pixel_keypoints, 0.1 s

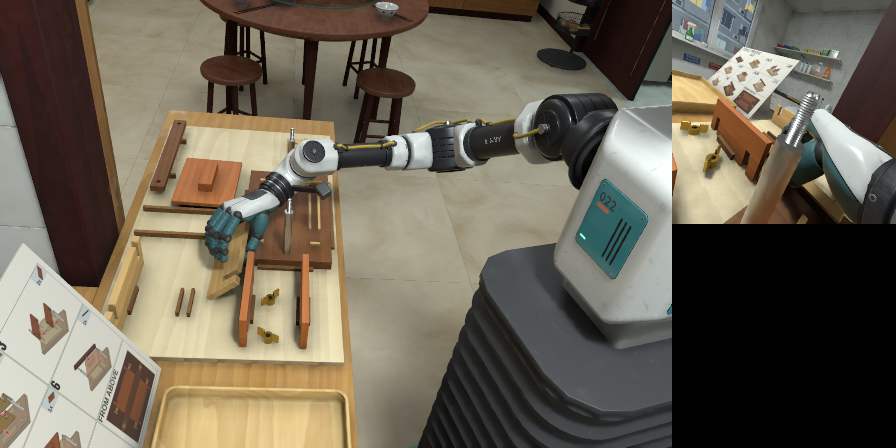R -190 60 1032, -31 95 2, -62 -19 -76, 36, tips 15 21 125, 21 72 125, 4 72 126, -13 73 121, -28 75 109. Base. Camera 777, 10 -77 -63

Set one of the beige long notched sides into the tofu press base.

R408449486405545495378540495t500499499i500499501m500500500l500500500 B500500500
